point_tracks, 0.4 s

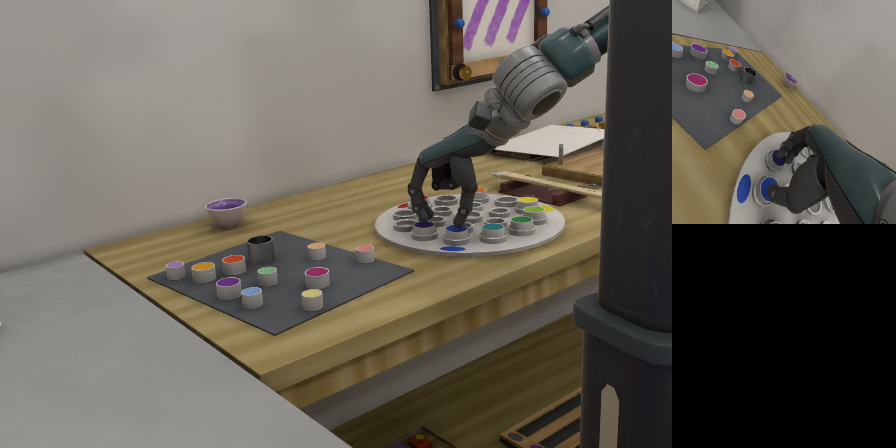R 150 -13 1062, 0 93 36, -82 -21 53, 36, tips 15 20 124, 24 71 125, 6 72 126, -10 41 63, -21 40 55. Base. Camera 372, -7 -95 -31
0: (445.5, 130.7, 1.020)
1: (458.7, 217.6, 1.047)
2: (423.2, 209.6, 1.077)
3: (0.015, 0.020, 0.124)
4: (0.024, 0.071, 0.125)
5: (0.006, 0.072, 0.126)
6: (-0.010, 0.041, 0.063)
7: (-0.021, 0.040, 0.055)
base: (0.000, 0.000, 0.000)

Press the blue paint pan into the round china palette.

0: (447.2, 146.3, 1.026)
1: (459.5, 231.9, 1.055)
2: (425.6, 223.8, 1.084)
3: (0.015, 0.023, 0.125)
4: (0.023, 0.072, 0.125)
6: (-0.010, 0.041, 0.066)
7: (-0.021, 0.039, 0.059)
base: (0.000, 0.000, -0.001)
